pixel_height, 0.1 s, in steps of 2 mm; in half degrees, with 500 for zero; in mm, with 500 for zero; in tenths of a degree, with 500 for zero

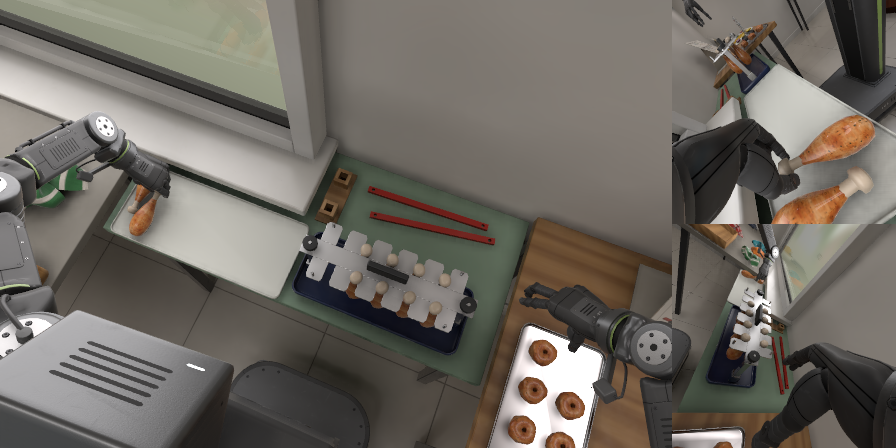R 324 807 138, 0 100 0, -61 0 80, 81, tips 13 -11 103, 20 88 105, 5 90 105, -9 34 55, -18 33 50. L -420 1035 473, -9 100 4, -92 -9 39, 10, tips 13 -24 104, 13 -55 105, 5 -37 56, -8 -35 50, -18 -34 45. Base. Camera 1839, -2 93 35, 100 2 0

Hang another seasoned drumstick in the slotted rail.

R549321516500500500500t500500500i501501499m500500500r500500500l501500499 L143190428495500490490t501493498i501507498m500500499r500500499l500500500 B500500500
